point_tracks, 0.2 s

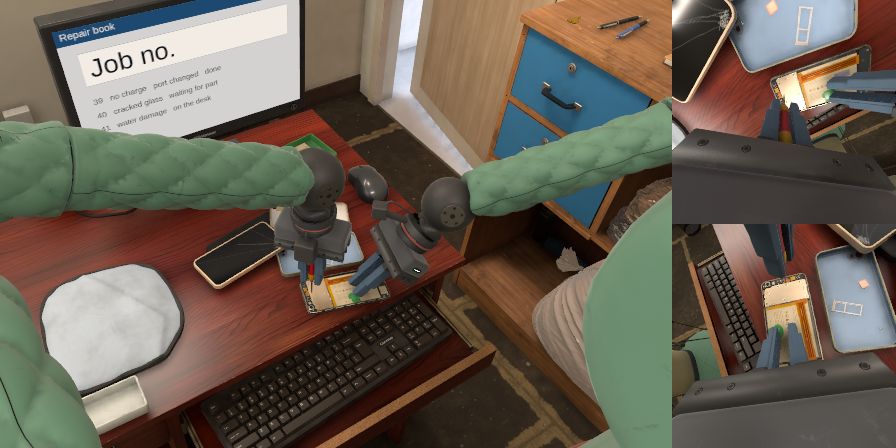R 39 104 1029, -67 65 36, -30 -69 66, 13. L -40 84 994, -4 71 70, 96 23 -17, 13. Base. Camera 824, 4 -70 -71
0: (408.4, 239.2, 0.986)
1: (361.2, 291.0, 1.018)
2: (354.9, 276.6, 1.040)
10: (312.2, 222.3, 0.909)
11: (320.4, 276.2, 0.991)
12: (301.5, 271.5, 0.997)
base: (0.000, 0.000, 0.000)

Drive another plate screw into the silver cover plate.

0: (407.7, 241.4, 0.989)
1: (361.2, 293.4, 1.021)
2: (354.9, 278.9, 1.043)
10: (311.9, 221.4, 0.909)
11: (317.0, 273.0, 0.994)
12: (304.9, 273.6, 0.992)
